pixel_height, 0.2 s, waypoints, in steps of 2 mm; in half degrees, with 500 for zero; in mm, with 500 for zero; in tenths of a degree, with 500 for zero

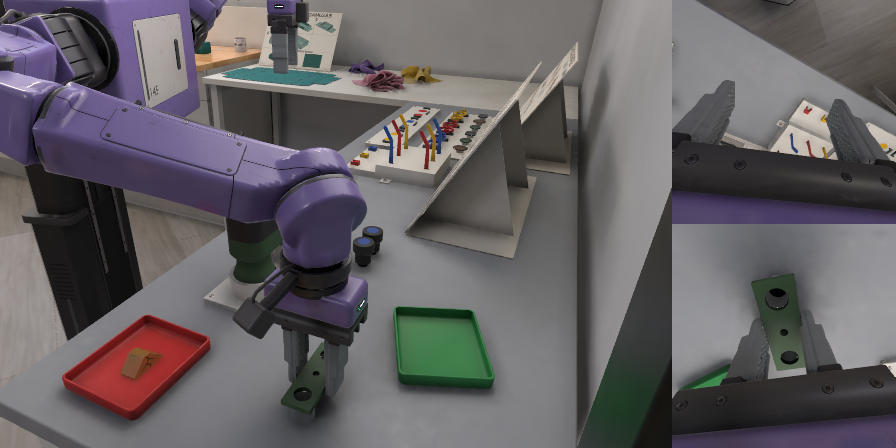R -16 385 392, 0 100 0, -92 0 40, 34. L -100 155 1023, 0 100 0, 10 0 99, 94. Base. Camera 1269, 1 46 89, 100 -2 0

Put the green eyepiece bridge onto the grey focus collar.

R315372442500500500494 L285062557 B500500500
